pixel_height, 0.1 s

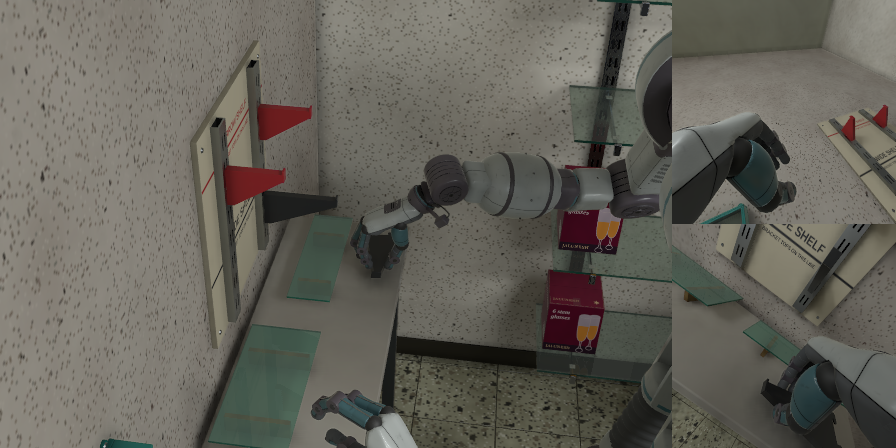R 88 1205 1625, -9 99 4, -99 -10 10, 24, tips 21 35 153, 29 77 154, 6 82 155. L -9 954 902, -75 25 61, 19 97 -16, 31, tips 22 -32 153, 30 -83 155, 6 -84 154. Base. Camera 1256, 0 56 83, 100 0 0

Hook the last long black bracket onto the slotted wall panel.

R376259056500500505485t502528491i500482494m501491497 L332422302500500500501t500500500i500500500m500500500 B500500500
